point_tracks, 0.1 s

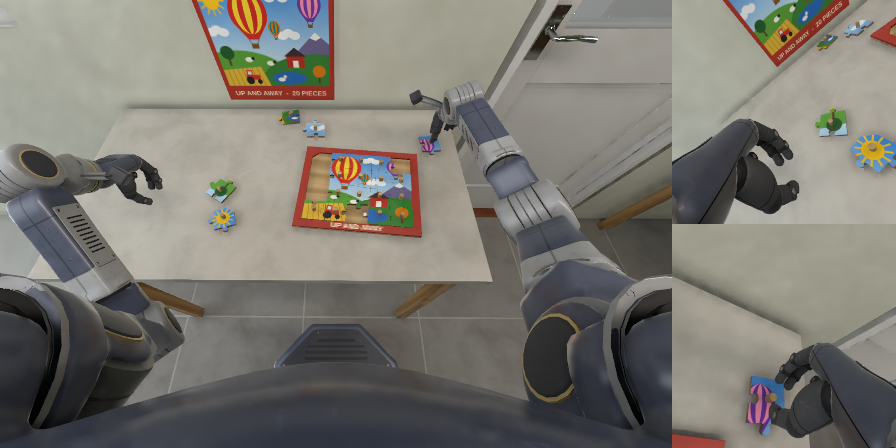R 304 -277 815, 0 46 89, 34 -83 43, 26, tips 15 27 124, 23 67 125, 6 67 125, -10 40 66, -21 39 60. L -425 -72 603, 0 47 88, 0 88 -47, 26, tips 15 -26 124, 24 -68 125, 6 -67 125, -10 -40 66, -21 -40 59. Base. Head 0 62. Camera 636, 0 -47 -88
0: (448.0, 99.8, 0.709)
1: (431.8, 138.9, 0.805)
2: (434.4, 128.7, 0.825)
3: (0.015, 0.027, 0.124)
4: (0.023, 0.067, 0.125)
5: (0.006, 0.067, 0.125)
6: (-0.010, 0.040, 0.066)
7: (-0.021, 0.039, 0.060)
10: (109.9, 154.9, 0.497)
11: (146.1, 199.9, 0.592)
12: (152.9, 183.2, 0.614)
13: (0.015, -0.026, 0.124)
14: (0.024, -0.068, 0.125)
15: (0.006, -0.067, 0.125)
16: (-0.010, -0.040, 0.066)
17: (-0.021, -0.040, 0.059)
base: (0.000, 0.000, 0.000)
head: (0.001, 1.082)

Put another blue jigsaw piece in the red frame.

0: (445.5, 104.3, 0.721)
1: (430.5, 140.0, 0.822)
2: (431.9, 134.3, 0.833)
3: (0.015, 0.037, 0.124)
4: (0.023, 0.057, 0.125)
5: (0.006, 0.057, 0.125)
7: (-0.021, 0.039, 0.059)
10: (110.1, 154.8, 0.497)
11: (146.2, 199.9, 0.592)
12: (153.0, 183.1, 0.614)
17: (-0.021, -0.040, 0.060)
